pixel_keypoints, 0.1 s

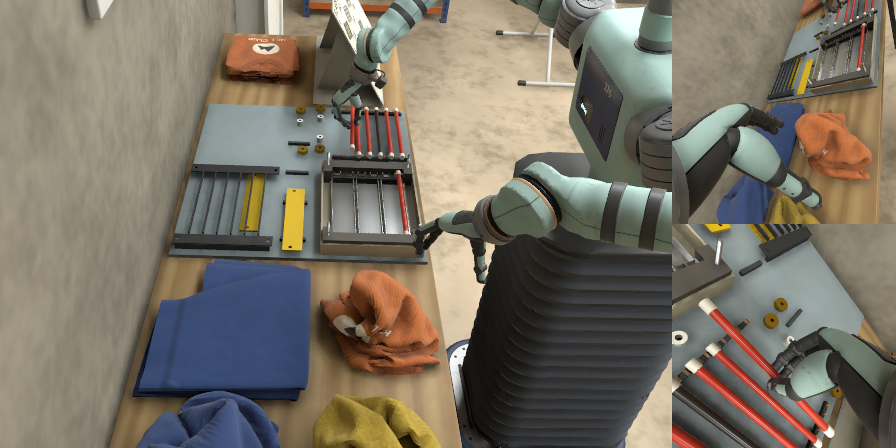R 39 -247 1600, 26 72 64, -97 20 17, 6, tips 12 31 104, 20 49 105, 5 49 105. L 170 54 965, -5 76 65, 77 44 -46, 81, tips 13 10 103, 18 -89 104, 3 -90 105. Base. Camera 927, 5 -75 -66

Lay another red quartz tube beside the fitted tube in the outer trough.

R511298471525362473518364472t501511496i499496498m500494498 L628460500644579500586531500 B500500500
